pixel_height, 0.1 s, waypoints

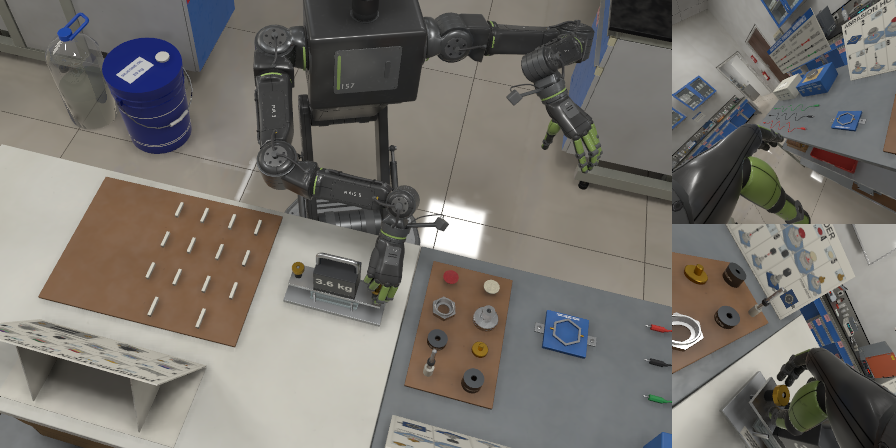R 123 1410 774, -28 96 1, -2 0 -100, 37, tips 15 21 125, 24 72 125, 6 72 125, -10 40 64, -21 39 57. L 552 1240 1029, 16 97 -20, -60 26 76, 96, tips 15 12 123, 21 -106 124, 4 -106 125, -13 -107 122, -28 -104 102. Base. Camera 1510, 1 83 56, 100 -2 0

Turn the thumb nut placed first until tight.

R377286100500476500501t501500500i499500500m500500500r500500502l500500502 L564155270 B500500500
